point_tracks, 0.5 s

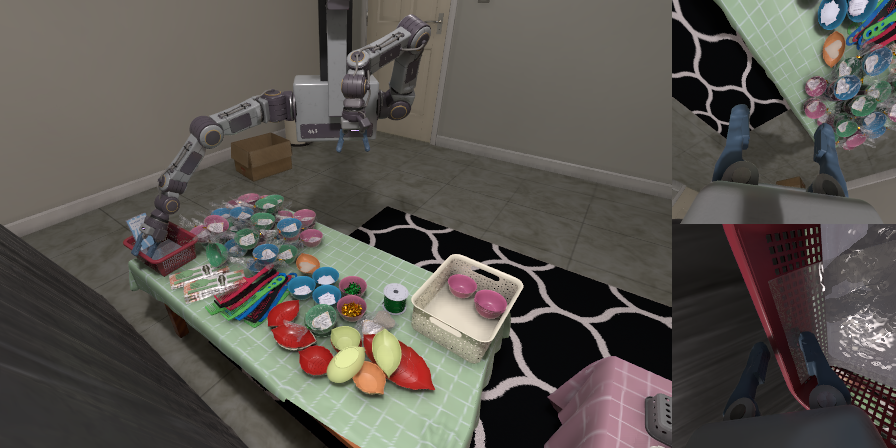R -634 95 1125, -40 91 -10, 41 28 87, 34. L 53 -234 1053, 1 84 55, -100 4 -4, 72. Base. Camera 770, -1 -84 -55
0: (158.4, 218.6, 1.137)
1: (134.3, 250.1, 1.102)
2: (149.1, 253.4, 1.149)
10: (353.0, 106.8, 0.988)
11: (337.2, 147.2, 1.051)
12: (367.0, 146.4, 1.055)
base: (0.000, 0.000, 0.000)

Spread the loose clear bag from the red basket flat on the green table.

0: (155.6, 214.9, 1.125)
1: (131.2, 246.7, 1.090)
2: (146.2, 250.2, 1.137)
10: (352.9, 106.8, 0.988)
11: (337.2, 147.2, 1.051)
12: (367.0, 146.4, 1.055)
